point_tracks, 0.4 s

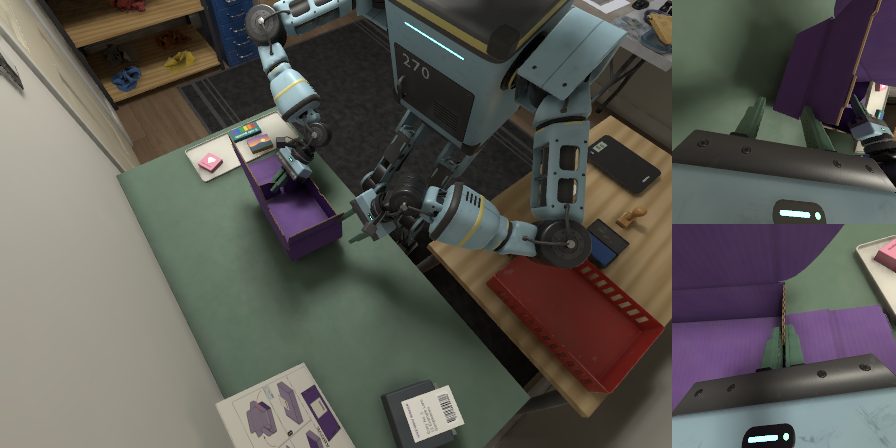R -190 -114 979, -67 67 32, -56 -74 38, 6. L 30 14 832, -60 37 71, -53 -85 0, 51. Base. Camera 857, 4 -48 -87
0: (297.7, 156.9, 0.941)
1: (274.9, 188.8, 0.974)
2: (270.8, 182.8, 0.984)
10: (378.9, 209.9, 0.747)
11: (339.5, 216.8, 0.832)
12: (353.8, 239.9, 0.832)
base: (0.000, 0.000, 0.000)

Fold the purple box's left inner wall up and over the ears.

0: (300.7, 158.8, 0.946)
1: (278.9, 190.9, 0.980)
2: (275.4, 186.5, 0.987)
10: (364.6, 215.2, 0.767)
11: (326.3, 217.0, 0.853)
12: (342.9, 244.4, 0.856)
base: (0.000, 0.000, -0.001)
